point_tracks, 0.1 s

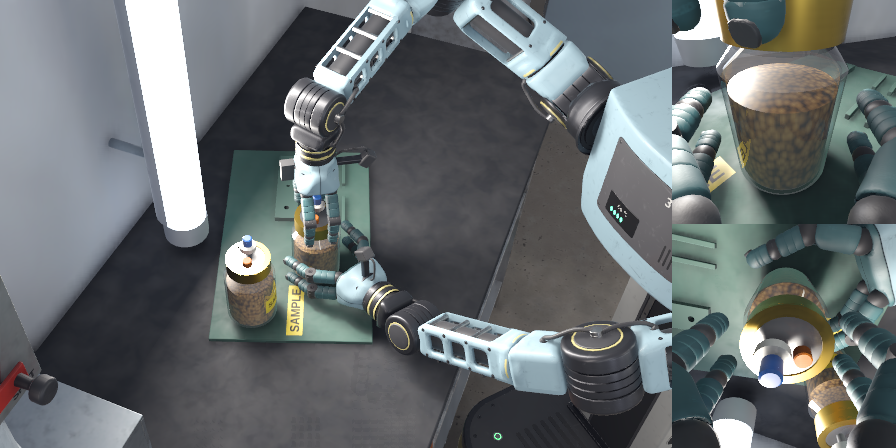R -33 -14 1346, -2 67 74, 20 73 -66, 79, tips 19 -47 131, 19 48 131, -19 48 131, -19 -47 131. L -25 47 1399, -65 -49 58, 76 -47 45, 104, tips 19 60 131, 19 -60 131, -19 -60 131, -19 61 131. Base. Camera 1122, 2 -67 -74
0: (314.6, 159.1, 1.258)
1: (308.9, 192.2, 1.379)
2: (320.2, 237.1, 1.314)
3: (0.019, -0.047, 0.131)
4: (0.019, 0.048, 0.131)
5: (-0.019, 0.048, 0.131)
6: (-0.019, -0.047, 0.131)
10: (368.7, 290.5, 1.330)
11: (347.9, 233.4, 1.427)
12: (290.4, 270.0, 1.371)
13: (0.019, 0.060, 0.131)
14: (0.019, -0.060, 0.131)
15: (-0.019, -0.060, 0.131)
16: (-0.019, 0.061, 0.131)
base: (0.000, 0.000, 0.000)

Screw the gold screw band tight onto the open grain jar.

0: (314.9, 154.1, 1.250)
1: (309.2, 188.0, 1.371)
2: (320.5, 232.6, 1.307)
4: (0.019, 0.047, 0.131)
6: (-0.019, -0.049, 0.131)
10: (372.5, 294.6, 1.325)
11: (351.4, 237.0, 1.422)
12: (293.8, 274.0, 1.366)
13: (0.019, 0.061, 0.131)
